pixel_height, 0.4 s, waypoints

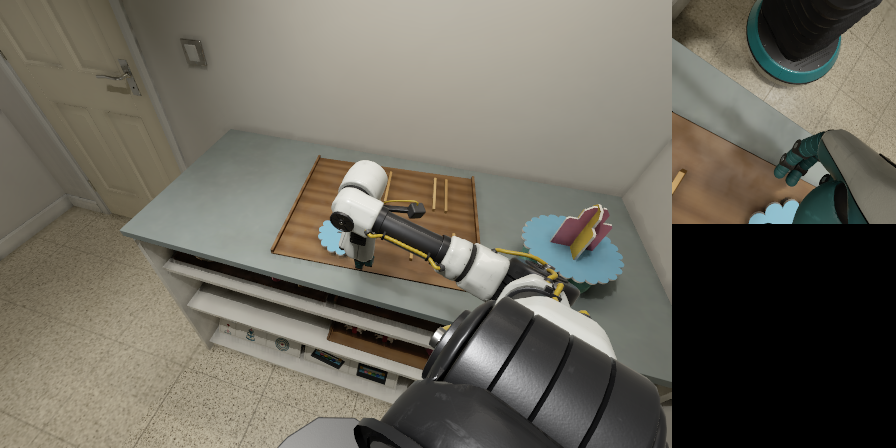R 83 579 503, 24 74 62, -27 67 -69, 43, tips 15 17 124, 24 76 126, 6 76 125, -10 41 66, -21 39 59. Base. Head -45 45. Camera 678, 0 71 70, 100 0 0

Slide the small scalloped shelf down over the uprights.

R370244099500500500499t500500500i500500500m500500500r500500500l500500500 B498508563 E501500
